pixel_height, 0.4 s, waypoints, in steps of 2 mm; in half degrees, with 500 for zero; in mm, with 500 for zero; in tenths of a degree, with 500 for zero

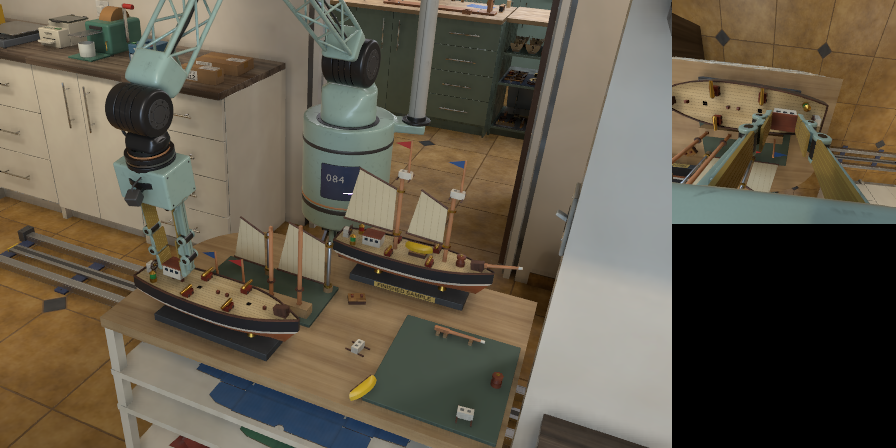R -303 687 1051, 7 99 13, -90 0 43, 45. Base. Camera 1635, 2 49 87, 100 -4 0

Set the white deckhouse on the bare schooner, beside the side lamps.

R174260473500500501491
